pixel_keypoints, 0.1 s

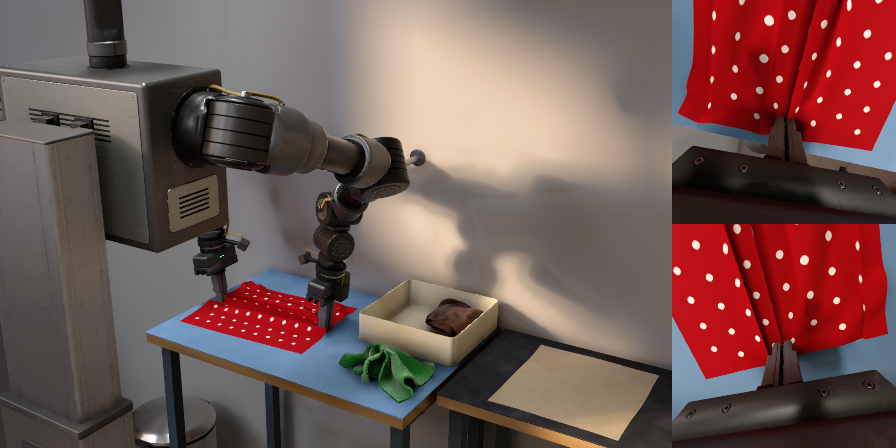R -26 228 1903, -10 92 39, 53 -28 80, 2. L -282 179 2056, 13 96 25, -53 28 -80, 2. Base. Camera 1640, -1 -95 -32

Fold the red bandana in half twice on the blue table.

R493569497486641500489636497 L377530499384600500388597497 B500500500
